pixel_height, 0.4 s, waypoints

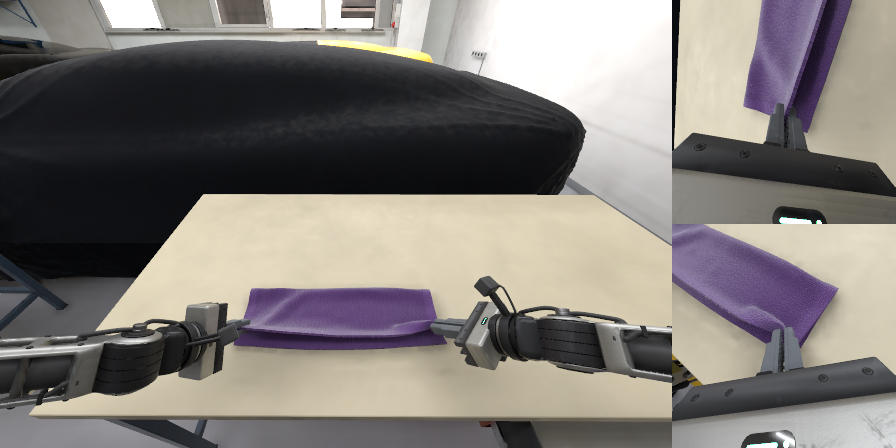R 217 483 240, -47 74 47, 71 0 70, 4. L -196 483 241, 31 75 59, 0 62 -79, 3. Base. Head -3 40. Camera 719, 0 64 77, 100 0 0

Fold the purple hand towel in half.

R438326234500500500499 L242325235500500500497
